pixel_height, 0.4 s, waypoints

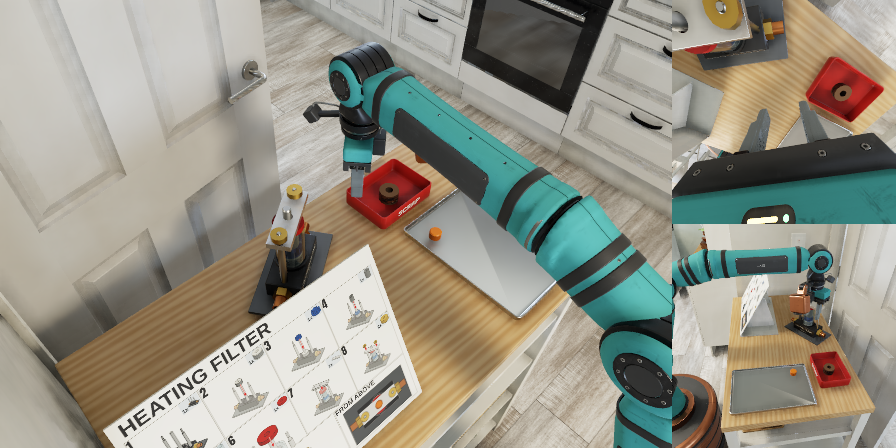R 39 702 724, 0 100 -1, 10 1 100, 42. Camera 893, 0 75 66, 100 0 0

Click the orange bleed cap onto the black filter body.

R428211085500442500500
